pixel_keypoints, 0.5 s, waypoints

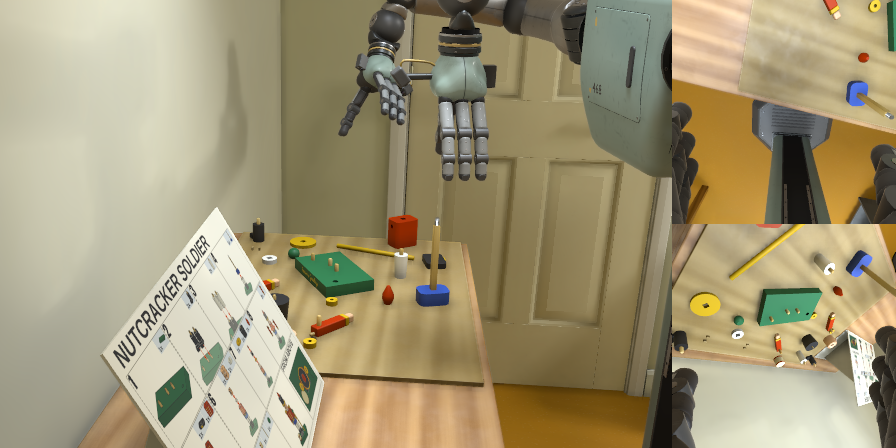R 67 -214 1630, -19 92 -33, 66 -13 -74, 126, tips 0 -75 145, 23 74 147, 0 74 147, -23 74 147. L 170 -99 1141, -2 95 32, -8 -32 94, 126, tips 0 76 145, 23 -74 147, 0 -74 147, -23 -74 147. Base. Camera 590, 2 -95 -32

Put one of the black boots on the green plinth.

R520263457481345441550338476 L620274500604381500627417500 B500500500
